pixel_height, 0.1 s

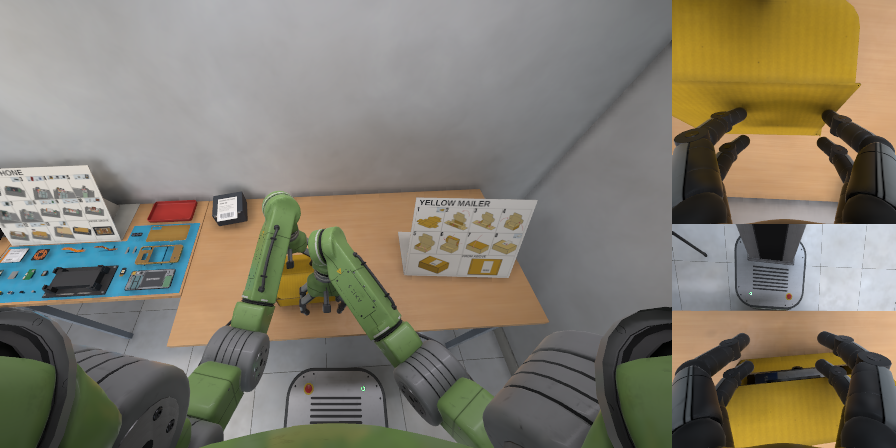R -37 725 223, -8 97 -21, -99 -10 -8, 75, tips 19 -46 146, 18 45 146, -18 46 147, -18 -46 147. L -127 710 361, 0 100 1, -99 0 -11, 84, tips 18 50 147, 18 -50 147, -18 -50 147, -18 49 147. Base. Head 0 55. Camera 869, 0 82 57, 100 0 0

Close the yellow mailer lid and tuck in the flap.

R322302126506500501501t500500500i500500500m500500500r500500500 L295258158500500500502t500500500i500499500m500500500r500500500 B500500500
